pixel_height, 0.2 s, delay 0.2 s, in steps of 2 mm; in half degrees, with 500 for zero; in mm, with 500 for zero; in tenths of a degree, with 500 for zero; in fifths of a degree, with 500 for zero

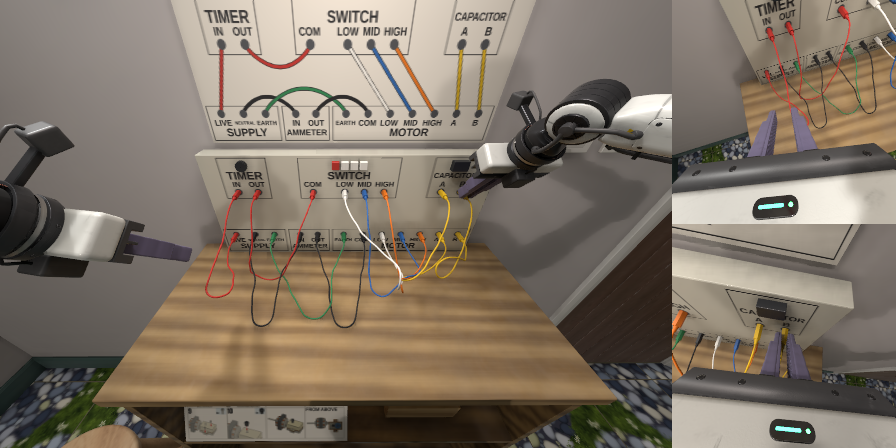R 318 245 488, -2 76 65, 100 0 3, 10. L -276 256 285, 11 76 64, 98 0 -17, 27. Base. Head 1 35. Camera 1324, 0 57 82, 100 0 0

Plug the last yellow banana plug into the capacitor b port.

R464191538511504500490 L173251533500500500500 B500500500
